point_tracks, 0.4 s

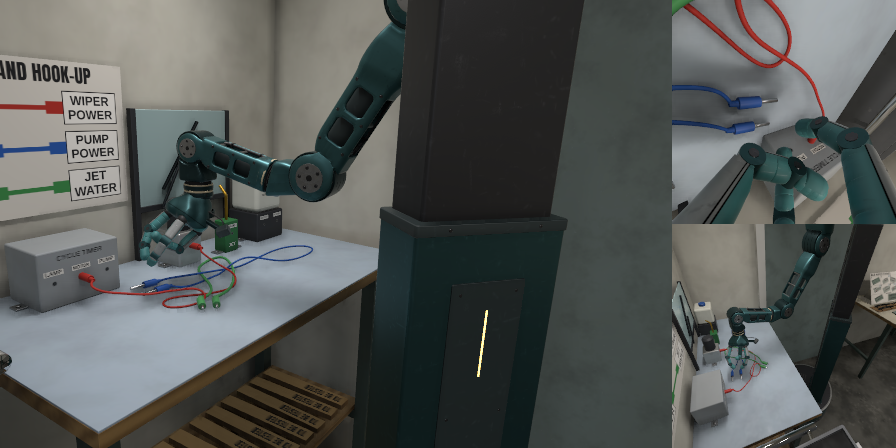R -364 71 962, -54 81 -21, -56 -54 -63, 32, tips 0 29 106, 19 11 153, -19 11 152. Base. Camera 391, 5 -97 -24
0: (190.1, 209.9, 0.987)
1: (164.3, 264.5, 0.978)
2: (143.5, 251.6, 0.945)
3: (0.000, 0.029, 0.106)
4: (0.019, 0.011, 0.153)
5: (-0.019, 0.011, 0.152)
base: (0.000, 0.000, 0.000)

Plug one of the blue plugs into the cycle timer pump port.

0: (194.9, 217.1, 1.024)
1: (174.2, 271.8, 1.005)
2: (157.0, 261.1, 0.965)
